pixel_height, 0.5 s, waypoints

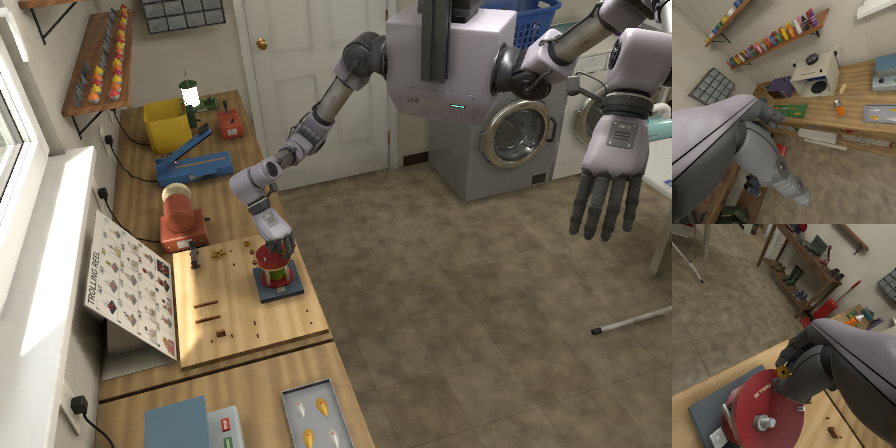R -218 973 1218, 0 100 1, 70 1 -71, 14, tips 15 32 123, 22 61 125, 5 60 125, -11 41 63, -27 38 56. L 347 492 682, 0 100 0, 48 0 88, 96, tips 15 12 123, 26 -105 124, 5 -106 125, -16 -106 122, -40 -102 103. Base. Camera 1127, -4 59 81, 100 7 0

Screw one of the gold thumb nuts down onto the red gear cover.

R282251154499631500486t502518494i499489496m500491496r500501494l500501496 B500500500
